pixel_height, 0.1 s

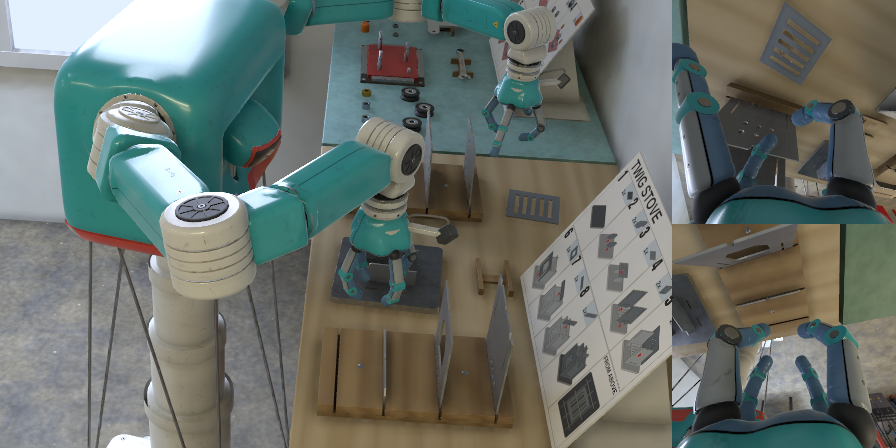R 98 823 1103, 0 100 1, -87 1 -49, 44, tips 0 -29 123, 29 0 123, 0 29 123, -28 0 123. L 369 870 1641, -1 100 0, 89 1 -46, 27, tips 0 20 111, 96 0 109, 0 -20 111, -97 0 108. Base. Camera 1021, 3 55 84, 100 -5 0

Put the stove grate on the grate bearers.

R375285198500500500501t500500499i500500500m500500500r500500500 L530150123500480499499t500500500i501500499m500500500r500500500
